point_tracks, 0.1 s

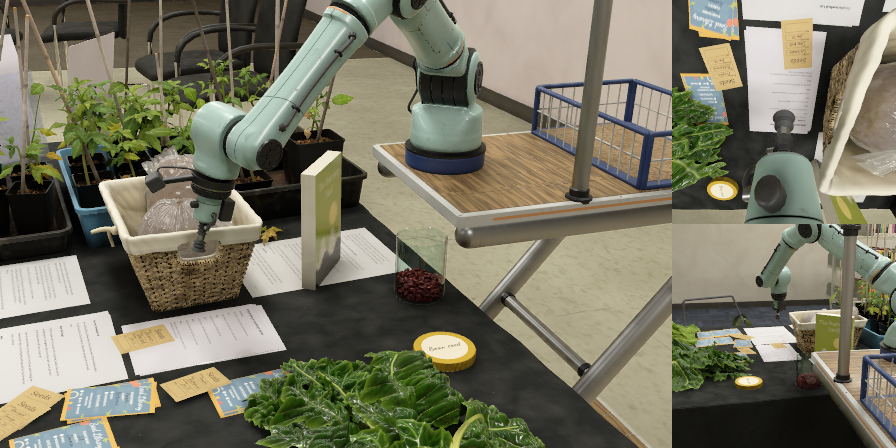R -222 41 1323, -25 92 30, -60 -39 70, 40. Camera 705, 1 -93 -38
0: (212.4, 178.5, 1.287)
1: (206.4, 256.3, 1.302)
2: (188.2, 241.1, 1.344)

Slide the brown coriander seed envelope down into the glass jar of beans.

0: (198.3, 199.3, 1.298)
1: (189.0, 276.2, 1.309)
2: (176.9, 260.4, 1.357)
